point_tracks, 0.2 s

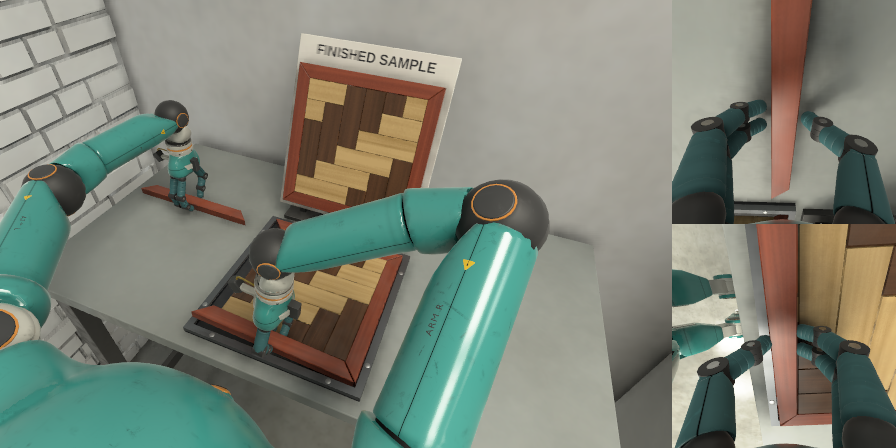R -115 208 723, -12 71 70, 36 -62 69, 24, tips 0 -21 145, 12 20 146, -12 20 146. L -378 -66 1048, -3 75 66, 38 -60 70, 38, tips 0 28 145, 12 -27 147, -12 -27 147. Base. Camera 680, 3 -75 -66
0: (273.0, 299.1, 0.640)
1: (266.5, 346.9, 0.708)
2: (277.9, 327.1, 0.739)
3: (0.000, -0.021, 0.145)
4: (0.012, 0.020, 0.146)
5: (-0.012, 0.020, 0.146)
10: (182.2, 159.1, 0.970)
11: (199.1, 192.0, 1.069)
12: (185.3, 204.1, 1.028)
13: (0.000, 0.028, 0.145)
14: (0.012, -0.027, 0.147)
15: (-0.012, -0.027, 0.147)
base: (0.000, 0.000, 0.000)

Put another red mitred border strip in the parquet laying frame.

0: (271.8, 304.8, 0.634)
1: (270.3, 346.0, 0.713)
2: (277.8, 332.2, 0.732)
3: (0.000, -0.005, 0.138)
4: (0.012, 0.007, 0.142)
5: (-0.012, 0.007, 0.142)
10: (182.1, 159.0, 0.969)
11: (199.1, 191.9, 1.069)
12: (185.2, 204.1, 1.028)
